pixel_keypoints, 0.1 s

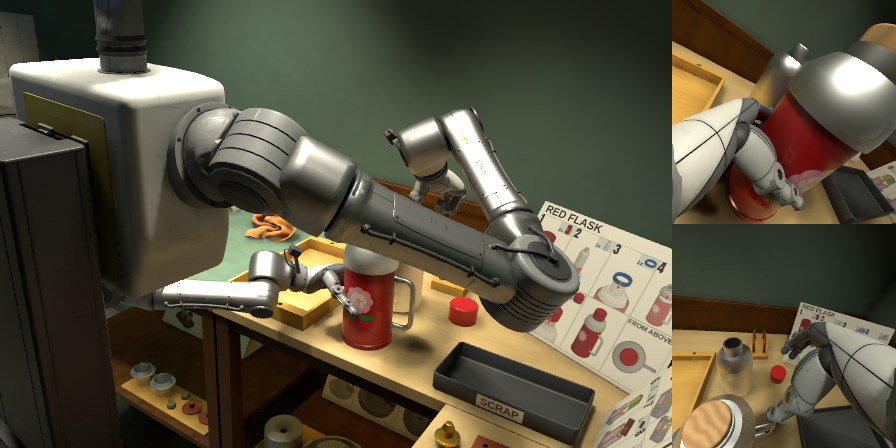R 186 -21 1221, -23 71 66, 85 -18 49, 86, tips 10 0 134, 26 102 135, 7 102 135, -11 44 71. L 70 162 1319, 81 52 -28, -49 32 -81, 104, tips 9 12 132, 25 -111 134, 7 -111 135, -10 -110 131. Base. Camera 752, 3 -92 -38

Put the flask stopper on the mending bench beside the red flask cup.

R581398503544478495584466498t500500500r500500499 L488564500520624504541592496t498459501i498537503m498520500r501509501 B500500500
